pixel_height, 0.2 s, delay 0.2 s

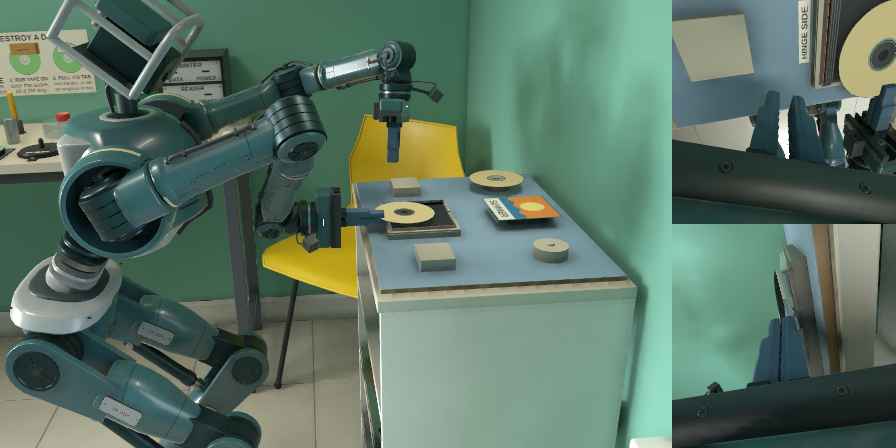R 63 498 1258, 100 3 4, -3 100 0, 0. L 106 428 1424, -7 98 -21, -24 -22 -94, 10. Base. Camera 537, -1 38 93, 100 4 0

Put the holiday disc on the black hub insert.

R377219031500500500500 B500500500
